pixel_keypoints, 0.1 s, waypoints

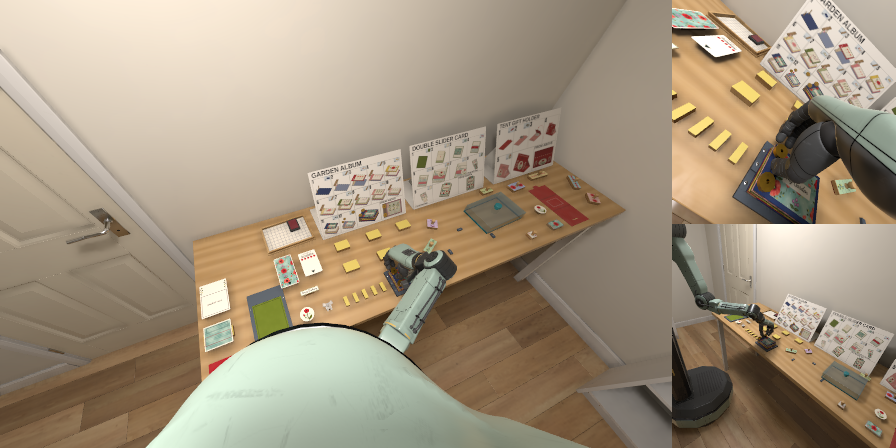R 222 176 966, 0 60 80, -44 -72 54, 28, tips 19 32 148, 30 79 150, 8 80 149, -13 49 80. Base. Head -10 52. Camera 928, 0 -62 -79

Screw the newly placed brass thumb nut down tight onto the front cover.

R563543501564573503549562497t500500500m500500500r500500500 B500500500 E505500
